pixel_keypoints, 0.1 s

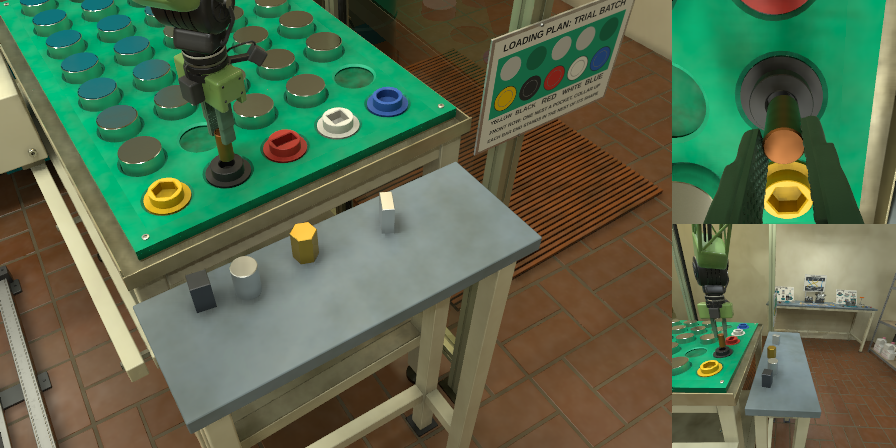R -184 -140 1039, 4 69 72, 70 50 -51, 24. Base. Camera 755, -4 -69 -72

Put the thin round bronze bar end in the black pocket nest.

R371277501382367495389375507 B500500500
